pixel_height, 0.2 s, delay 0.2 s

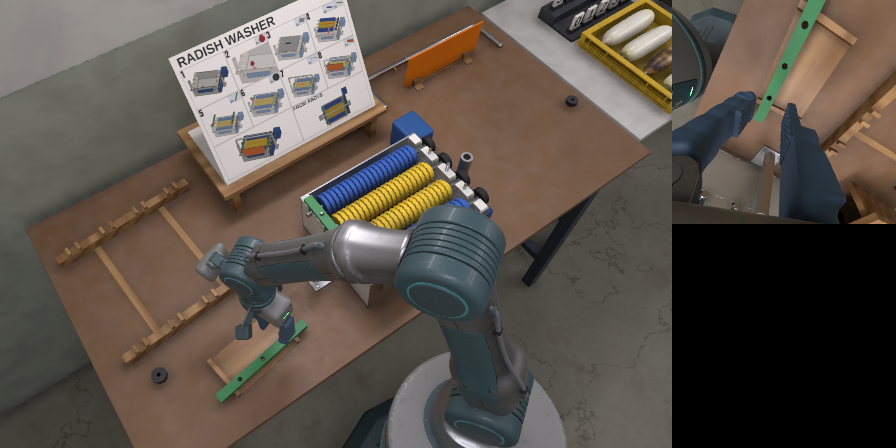R -132 1073 421, 3 100 1, -82 2 57, 36. Base. Camera 1172, 0 86 52, 100 0 0

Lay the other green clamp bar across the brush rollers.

R254344069499521503500 B500500500
